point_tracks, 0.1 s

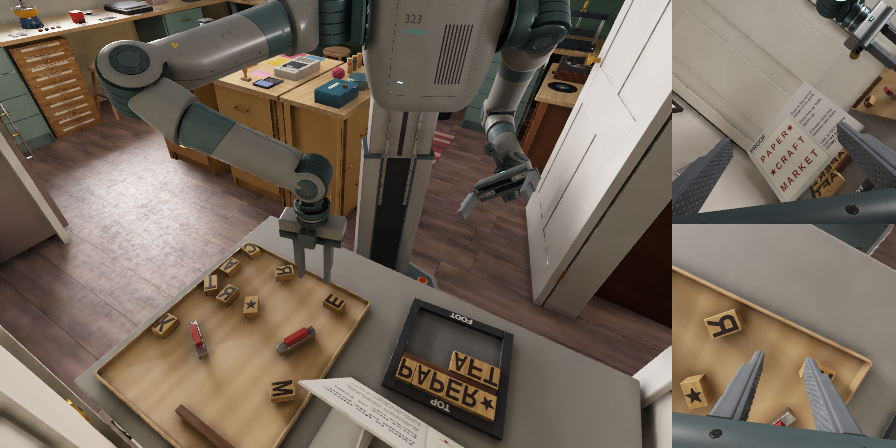R -49 113 802, -2 76 65, 97 18 -18, 49. L 342 -43 772, -54 43 -72, -68 28 68, 128. Base. Camera 1530, 2 -75 -66
0: (312.2, 233.9, 0.724)
1: (299.1, 269.8, 0.808)
2: (328.0, 275.8, 0.796)
10: (502.0, 184.5, 0.859)
11: (460.0, 213.6, 0.822)
12: (526.6, 192.1, 0.722)
base: (0.000, 0.000, 0.000)

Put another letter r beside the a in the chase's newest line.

0: (284.3, 225.8, 0.762)
1: (273.7, 264.6, 0.837)
2: (302.7, 262.2, 0.844)
10: (501.9, 184.4, 0.859)
11: (459.9, 213.5, 0.822)
12: (526.5, 192.0, 0.722)
